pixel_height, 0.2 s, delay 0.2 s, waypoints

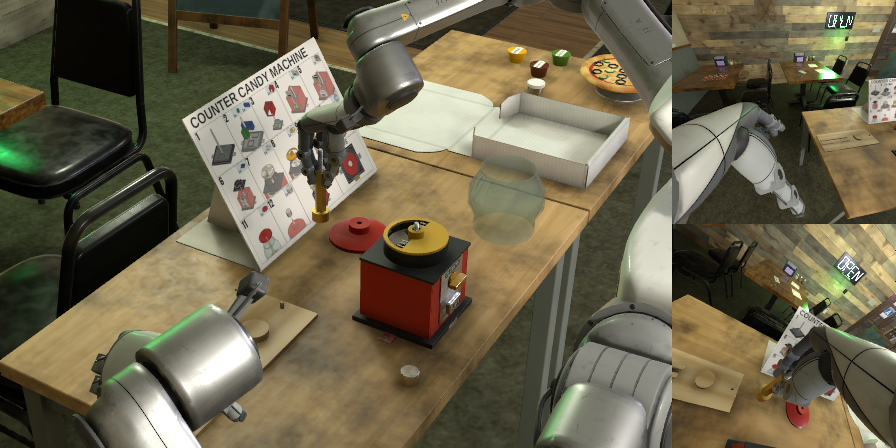R -27 828 1435, -5 100 4, -73 -6 68, 7, tips 17 39 134, 26 60 136, 6 63 135, -11 56 132. L -154 700 798, 22 84 50, 91 0 -40, 104, tips 9 10 133, 25 -112 135, 6 -113 135, -11 -113 131. Base. Camera 1092, 0 54 84, 100 0 0

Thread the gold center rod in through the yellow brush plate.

R372164284499455499493t501517494i498489496m500494497r500500500 L181386392500500500500t500500500m500500500 B500501500
